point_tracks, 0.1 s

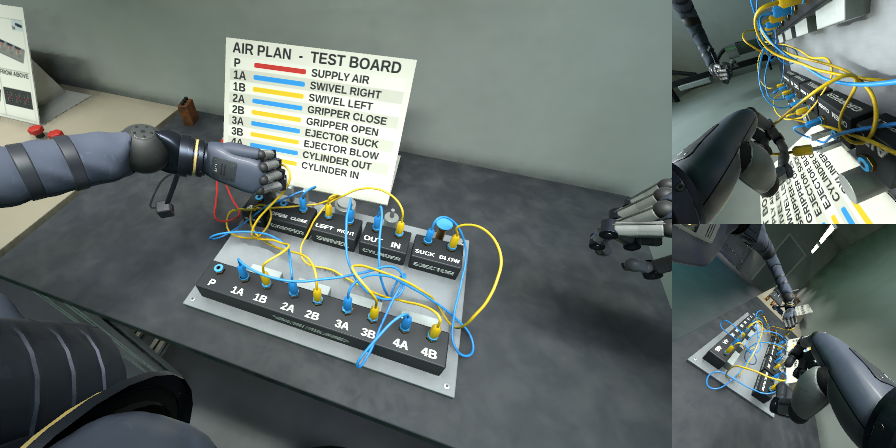R 313 41 378, -36 42 83, -88 -44 -16, 13, tips 17 27 106, 17 67 108, 6 43 74, -10 40 66, -22 39 60. L -104 -96 614, 56 -23 79, -78 -47 41, 0, tips 16 -38 107, 19 -50 108, 7 -45 63, -10 -43 55, -22 -42 50. Base. Head 26 49. Camera 527, 0 -66 -75
0: (754.4, 211.4, 0.278)
1: (616.9, 264.2, 0.381)
2: (595.3, 252.0, 0.376)
3: (0.017, 0.027, 0.106)
4: (0.017, 0.067, 0.108)
5: (0.006, 0.043, 0.074)
6: (-0.010, 0.040, 0.066)
7: (-0.022, 0.039, 0.060)
10: (226.9, 179.8, 0.519)
11: (275.9, 169.6, 0.618)
12: (283.4, 174.0, 0.610)
13: (0.016, -0.038, 0.107)
14: (0.019, -0.050, 0.108)
15: (0.007, -0.045, 0.063)
16: (-0.010, -0.043, 0.055)
17: (-0.022, -0.042, 0.050)
base: (0.000, 0.000, 0.000)
head: (0.452, 0.852)

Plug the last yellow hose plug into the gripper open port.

0: (754.7, 211.5, 0.278)
1: (616.9, 264.4, 0.380)
2: (595.3, 252.2, 0.375)
6: (-0.010, 0.040, 0.065)
7: (-0.021, 0.039, 0.060)
10: (201.8, 167.6, 0.508)
11: (255.8, 159.3, 0.607)
12: (263.2, 163.6, 0.599)
13: (0.018, -0.049, 0.101)
14: (0.021, -0.041, 0.101)
16: (-0.010, -0.044, 0.056)
17: (-0.021, -0.042, 0.051)
